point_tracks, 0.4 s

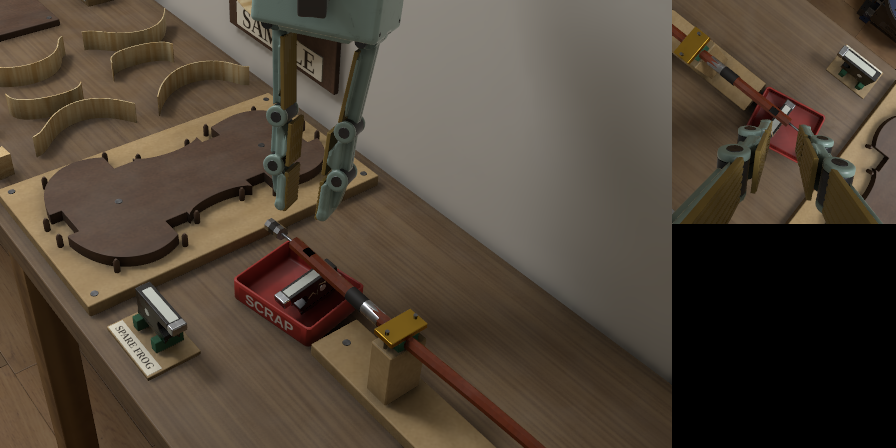R -27 -36 864, -12 89 45, -94 -25 25, 30. Camera 657, 5 -77 -64
0: (320.4, 69.7, 0.810)
1: (331.0, 193.0, 0.858)
2: (283.9, 180.9, 0.870)

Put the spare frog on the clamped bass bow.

0: (273.7, 68.8, 0.808)
1: (294.9, 193.0, 0.852)
2: (243.8, 189.0, 0.853)
